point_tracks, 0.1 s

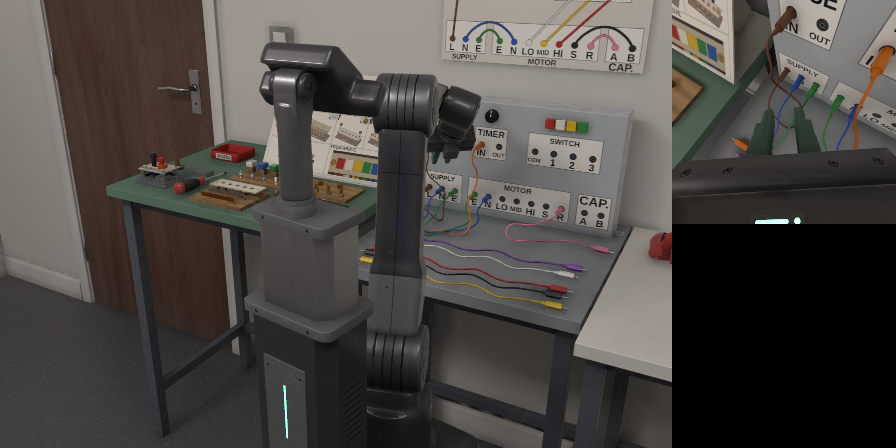R 254 -160 1665, -5 38 92, 100 -5 7, 21. Base. Camera 671, -2 -92 -38
0: (450.1, 131.9, 1.555)
1: (431.7, 157.4, 1.664)
2: (448.4, 156.6, 1.667)
base: (0.000, 0.000, 0.000)

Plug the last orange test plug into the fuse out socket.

0: (443.6, 145.3, 1.554)
1: (420.3, 170.8, 1.658)
2: (436.3, 169.1, 1.667)
